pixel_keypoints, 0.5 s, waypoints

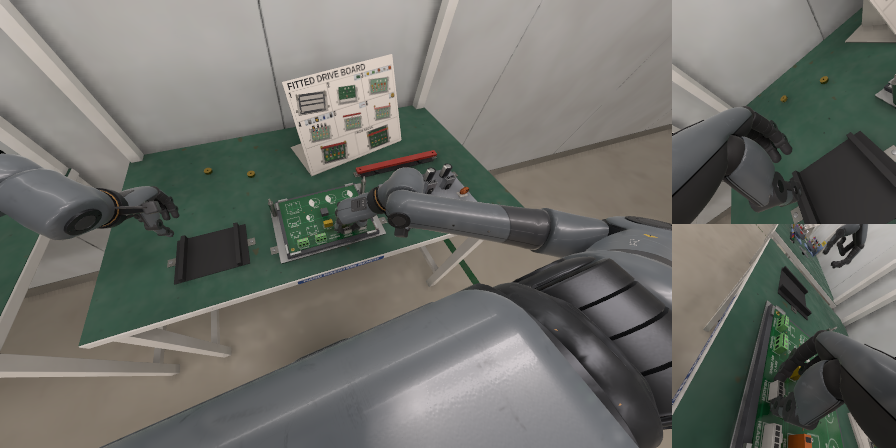R 34 11 652, -6 39 92, -100 -2 -6, 6, tips 16 31 123, 25 62 124, 6 45 64, -14 42 56. L -387 -3 518, 0 55 83, 31 79 -53, 35, tips 17 -21 124, 26 -72 125, 6 -72 125, -13 -40 66. Base. Head -21 56. Camera 578, 0 -56 -83

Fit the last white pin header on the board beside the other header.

R516477502516504502504504501t500495500i500504500m500500500r500499500 L294443500t500499500i500501500m500501500r500500500 B500500500 E500500
